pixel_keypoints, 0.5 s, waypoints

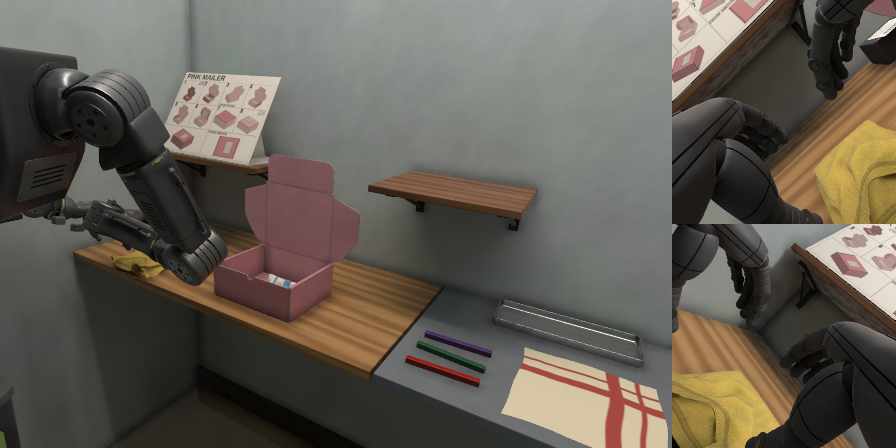R -552 31 1160, -8 67 74, 0 -75 67, 64, tips 12 1 105, 18 77 105, 3 77 106, -11 78 102, -23 76 91. L -635 13 1202, 27 72 63, -58 65 -49, 64, tips 13 -1 104, 18 -77 105, 3 -77 105, -11 -78 103, -23 -79 90. Base. Camera 528, 7 -95 -29

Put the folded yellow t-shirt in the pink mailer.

R291527519301579532309544520t500500500i500500501m500500500r500500500l500500500 L246515522269568535290529525t500500500i500500500m500500500r500500500l500500500 B500500500
